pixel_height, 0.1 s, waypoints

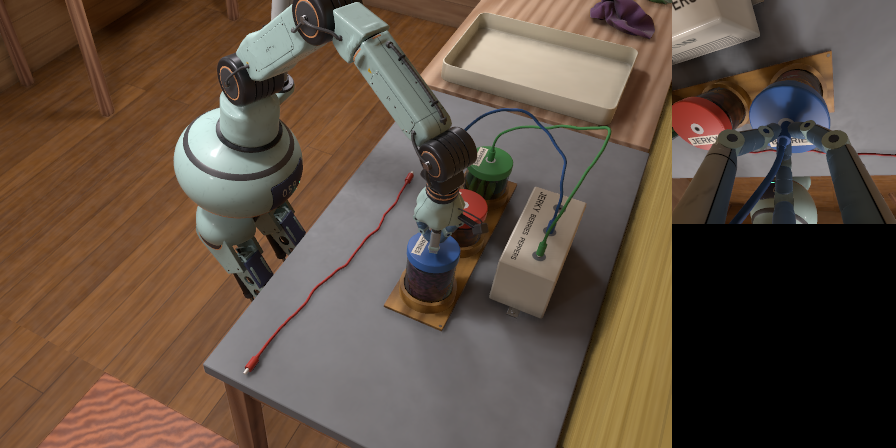R 198 946 885, 4 99 15, -95 8 -31, 9, tips 0 -12 146, 12 7 147, -10 6 146. Base. Camera 1106, 0 71 70, 100 0 0

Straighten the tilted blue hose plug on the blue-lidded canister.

R434237163499500501518t500526483i466480472m533482472 B500500500
